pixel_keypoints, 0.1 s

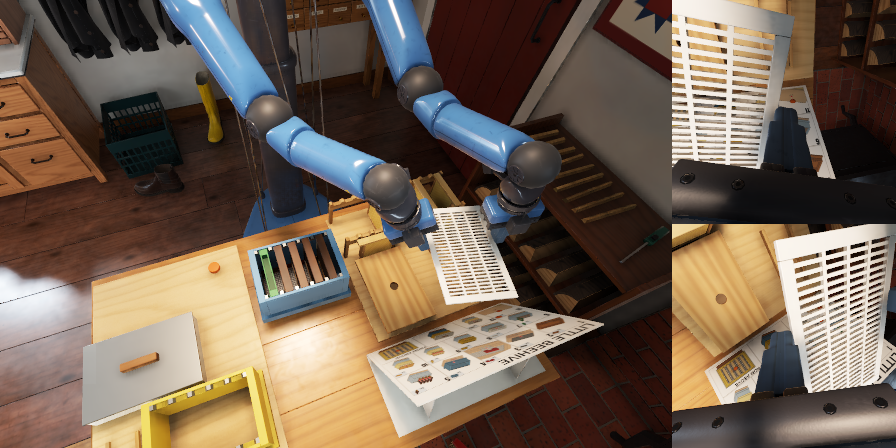R 184 40 727, 46 45 77, 88 -33 -33, 0. L 349 24 735, 14 53 83, 98 -17 -6, 0. Base. Camera 921, 4 -55 -83

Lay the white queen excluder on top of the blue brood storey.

R568484498579526499591521496 L675465496664513496652515497 B500500500
